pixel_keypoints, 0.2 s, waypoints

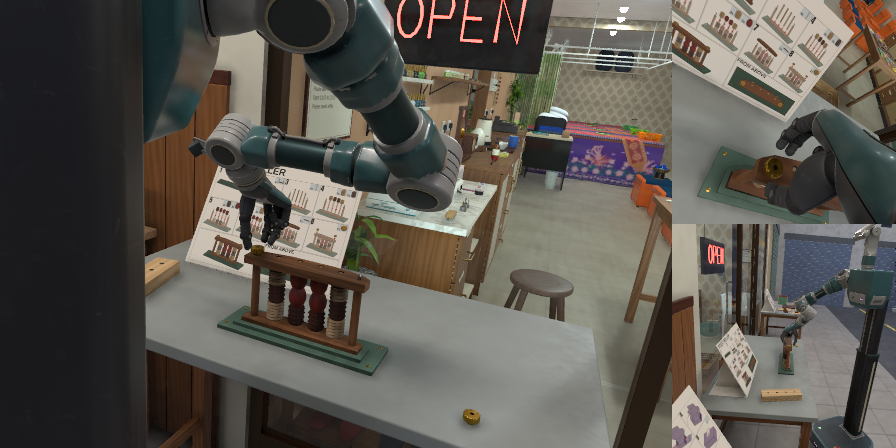R -150 31 977, -12 96 26, 53 -16 83, 41, tips 15 19 124, 23 75 125, 7 75 125, -10 40 66, -21 39 59. Base. Camera 504, 9 -96 -28

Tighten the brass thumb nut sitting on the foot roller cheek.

R427429498418527491427514505t500499500i500500500m500499500r500500500l500500499 B500500500
